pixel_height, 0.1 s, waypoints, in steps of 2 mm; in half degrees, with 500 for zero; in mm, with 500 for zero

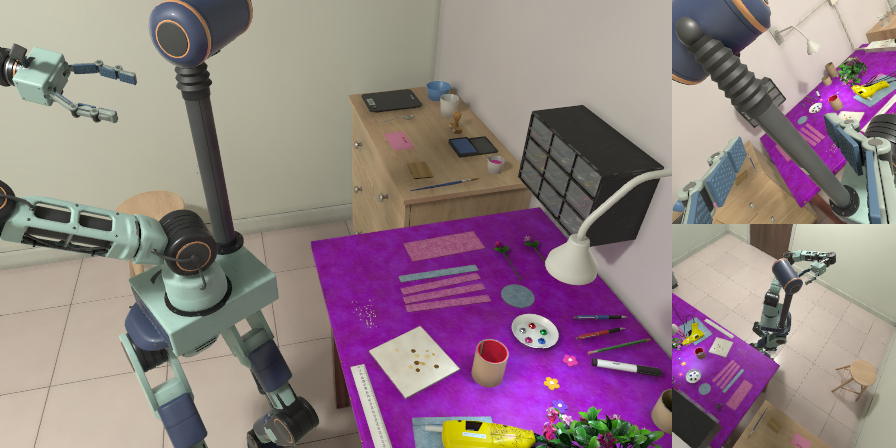R -449 448 1014, 96 25 -9, -18 34 -92, 94. Camera 1776, -2 61 79, 100 3 0

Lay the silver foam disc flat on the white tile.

R116105685502518523500
